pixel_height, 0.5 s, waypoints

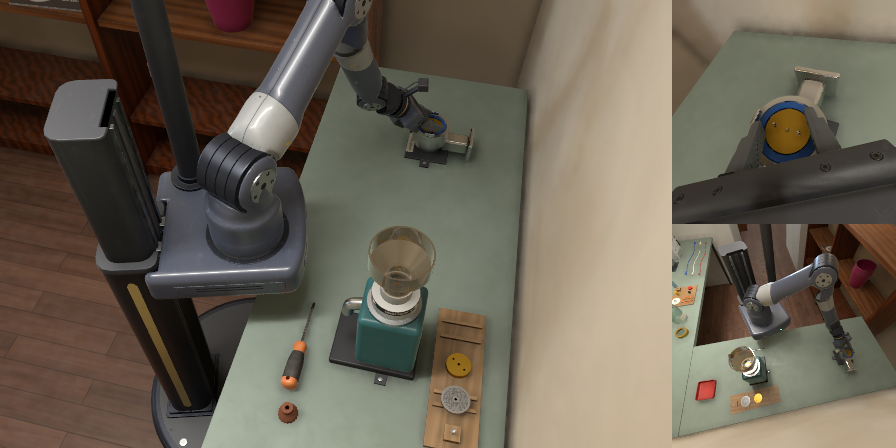R 250 1070 1166, 72 64 28, 36 0 -93, 49. Base. Camera 1164, 1 79 61, 100 -1 0

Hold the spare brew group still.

R430124081499500501501
